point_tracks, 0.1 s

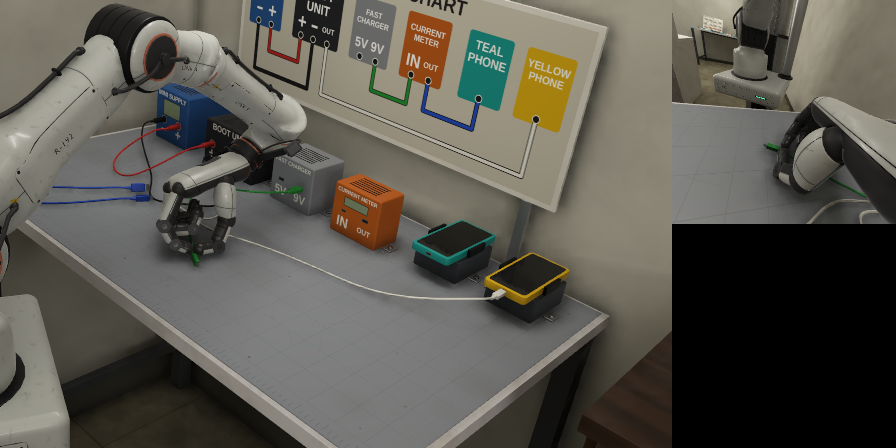R -245 55 1347, -14 99 -1, -87 -13 -48, 0, tips 25 55 153, 27 76 155, 9 62 97, -14 57 87, -30 57 78. Base. Camera 674, 14 -89 -44
0: (199.5, 185.5, 1.348)
1: (195.3, 256.6, 1.351)
2: (183.9, 255.3, 1.342)
3: (0.025, 0.055, 0.153)
4: (0.027, 0.076, 0.155)
5: (0.009, 0.062, 0.097)
6: (-0.014, 0.057, 0.087)
7: (-0.030, 0.057, 0.078)
base: (0.000, 0.000, 0.000)

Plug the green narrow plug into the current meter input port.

0: (199.4, 186.5, 1.349)
1: (194.7, 257.6, 1.351)
2: (183.4, 256.2, 1.342)
5: (0.009, 0.062, 0.093)
6: (-0.014, 0.058, 0.083)
7: (-0.030, 0.058, 0.075)
